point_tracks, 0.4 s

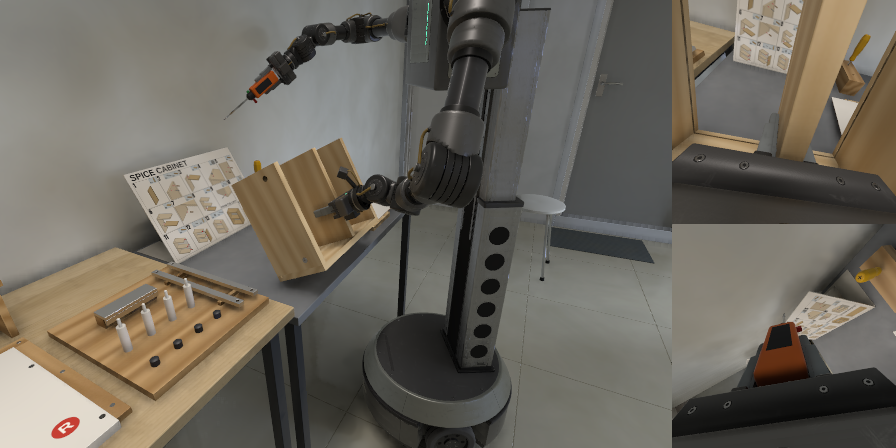R -271 -511 1319, -72 69 -9, 54 63 56, 42. L -44 -35 1036, -78 24 57, 48 -36 80, 16. Base. Camera 1279, -3 -91 -40
0: (285.4, 63.2, 1.329)
1: (256.1, 77.2, 1.302)
2: (267.0, 91.4, 1.336)
10: (353.3, 199.3, 0.967)
11: (322.8, 208.8, 1.050)
12: (316.5, 212.9, 1.022)
base: (0.000, 0.000, 0.000)

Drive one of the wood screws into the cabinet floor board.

0: (286.0, 62.8, 1.329)
1: (257.5, 77.8, 1.304)
2: (266.7, 89.8, 1.333)
10: (347.0, 185.3, 0.961)
11: (321.6, 206.7, 1.042)
12: (318.1, 209.0, 1.026)
